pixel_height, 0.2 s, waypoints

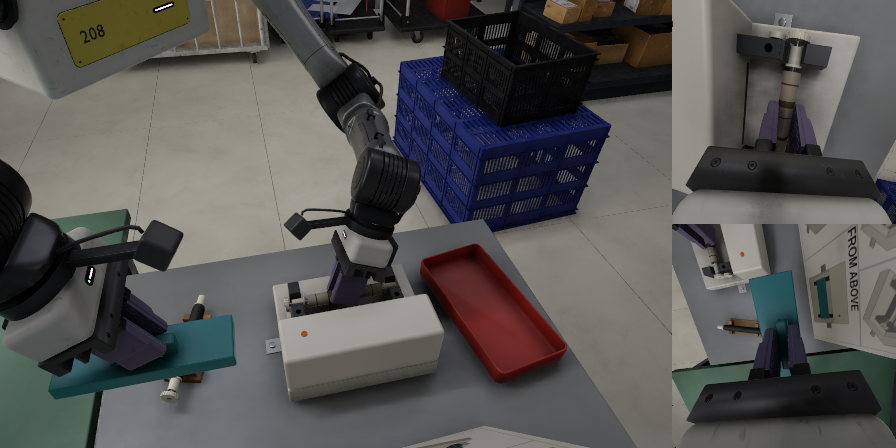R -178 356 241, 41 91 9, 21 0 -98, 13. L 4 526 438, -32 90 -31, -20 25 95, 16. Base. Camera 583, -1 67 74, 100 1 0

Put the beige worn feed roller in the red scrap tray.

R139339227500502499487 L342280078500501499484 B500500500
